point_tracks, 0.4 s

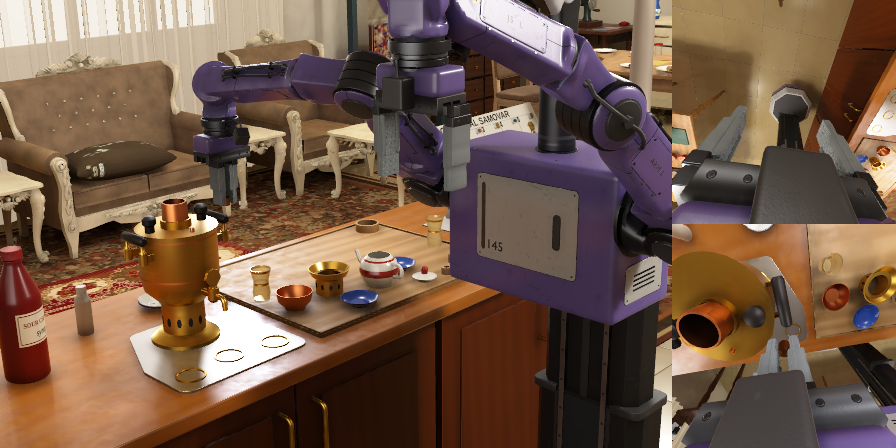R -208 -51 1822, 3 95 30, 73 -23 64, 15. L 98 -61 1119, 3 96 29, -68 -19 71, 94. Base. Camera 1684, -3 -96 -29
0: (219.7, 133.3, 1.786)
1: (216.6, 198.0, 1.811)
2: (231.6, 194.1, 1.833)
10: (418.7, 66.1, 1.084)
11: (384.4, 163.1, 1.159)
12: (457.5, 178.5, 1.078)
base: (0.000, 0.000, 0.000)

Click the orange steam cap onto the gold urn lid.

0: (186.0, 133.9, 1.722)
1: (186.8, 200.2, 1.750)
2: (195.9, 197.9, 1.763)
10: (418.1, 66.0, 1.084)
11: (383.9, 163.0, 1.160)
12: (456.9, 178.4, 1.079)
